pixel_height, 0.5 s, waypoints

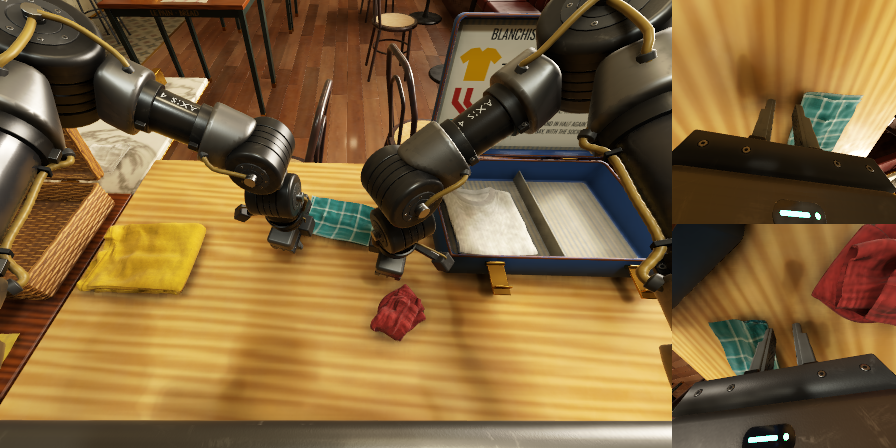R 115 532 316, 9 96 26, -28 28 -92, 25. L -81 532 374, 8 96 27, 28 -28 92, 25. Base. Head 0 52. Camera 558, 0 79 61, 100 0 0

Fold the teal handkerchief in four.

R391246062486493507506 L298229062484493502506 B500500500
